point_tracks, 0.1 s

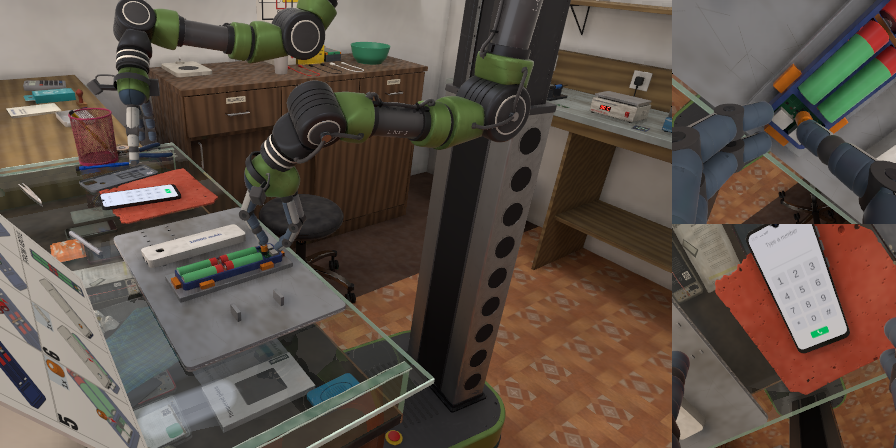R -398 -161 1009, -6 89 45, -17 -46 87, 126, tips 0 -75 146, 12 74 147, -12 74 147. L -108 25 845, -5 88 48, -96 -17 21, 16, tips 0 17 145, 12 -16 146, -12 -15 146. Base. Camera 488, 5 -88 -47
0: (132.8, 84.2, 0.955)
1: (133.2, 156.1, 0.945)
2: (145.8, 133.3, 1.073)
3: (0.000, -0.075, 0.146)
4: (0.012, 0.074, 0.147)
5: (-0.012, 0.074, 0.147)
10: (271.0, 172.3, 0.788)
11: (261.9, 235.5, 0.849)
12: (281.5, 239.3, 0.841)
13: (0.000, 0.017, 0.145)
14: (0.012, -0.016, 0.146)
15: (-0.012, -0.015, 0.146)
base: (0.000, 0.000, 0.000)

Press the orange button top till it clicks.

0: (132.6, 84.3, 0.954)
1: (133.0, 156.2, 0.945)
2: (145.6, 133.4, 1.072)
10: (271.5, 175.8, 0.790)
11: (262.9, 238.7, 0.851)
12: (282.5, 242.3, 0.844)
13: (0.000, 0.018, 0.146)
15: (-0.012, -0.016, 0.146)
